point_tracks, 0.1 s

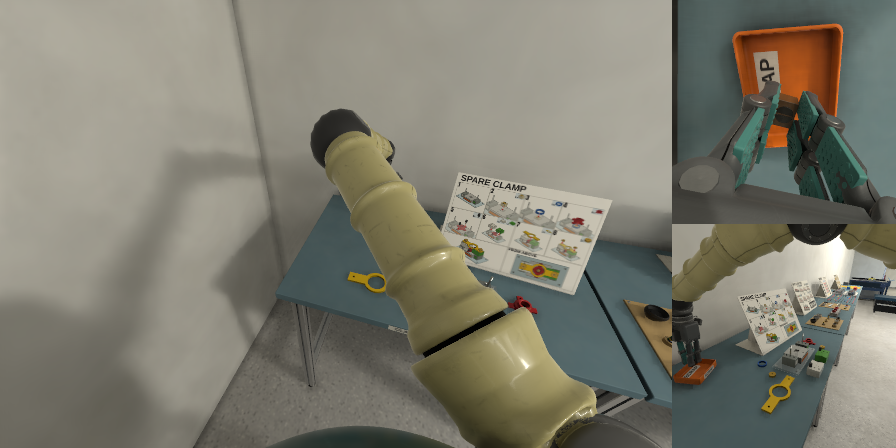R 166 -79 1097, 0 78 63, -30 60 -74, 19. Base. Camera 699, 0 -78 -63
0: (378.5, 177.9, 1.021)
1: (376.5, 201.2, 1.111)
2: (374.6, 206.4, 1.082)
base: (0.000, 0.000, 0.000)

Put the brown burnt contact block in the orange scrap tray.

0: (378.0, 182.1, 1.033)
1: (375.7, 205.3, 1.120)
2: (374.3, 209.5, 1.097)
